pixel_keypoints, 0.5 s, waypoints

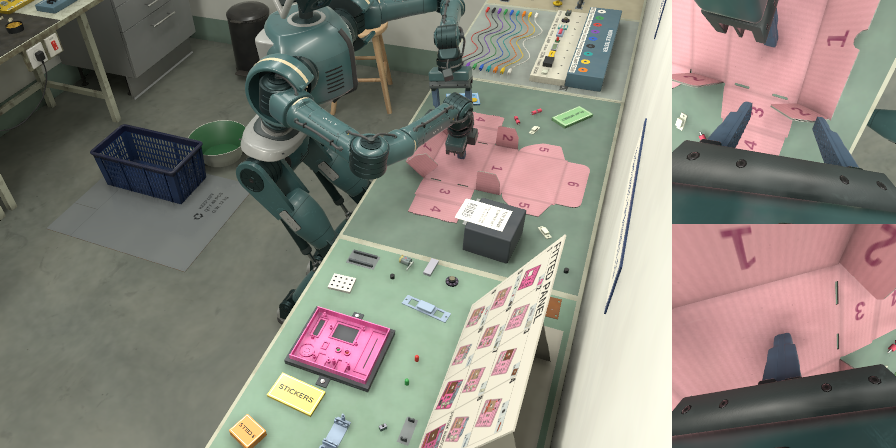R 349 -194 1766, 22 46 86, 35 -86 37, 0. L 332 -321 1800, 16 85 50, -89 -9 44, 79. Base. Camera 1082, -6 -74 -67

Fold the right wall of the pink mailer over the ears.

R621365508622407507624398507 L627274493617336492647335493 B500500500
